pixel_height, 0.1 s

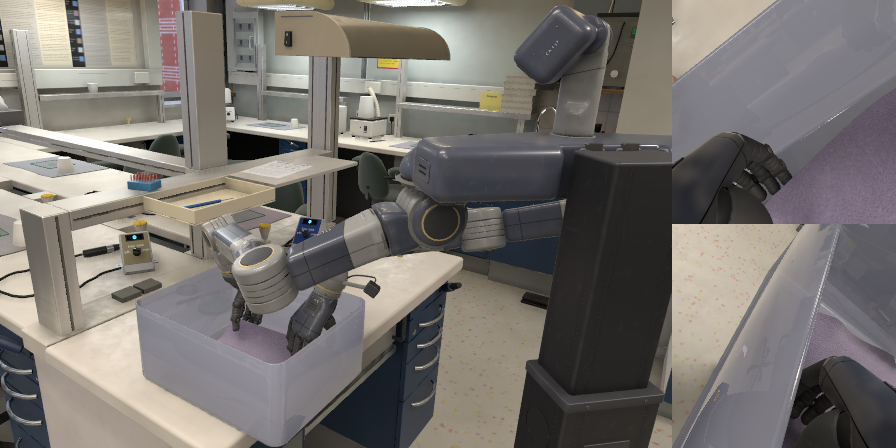R -17 603 933, 12 96 25, -68 26 -68, 40, tips 15 19 124, 21 75 126, 4 74 125, -13 75 122, -27 77 109. L -195 603 1051, -13 94 -32, -51 -34 -79, 40, tips 15 -19 124, 21 -75 125, 4 -74 125, -13 -75 122, -27 -77 109. Camera 650, 1 31 95, 100 -3 0

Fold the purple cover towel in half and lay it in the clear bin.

R319341076500500500501t500500500i500501500m500500500r500500500l500500500 L244312078t500500500i500500499m500500500r500500500l500500500
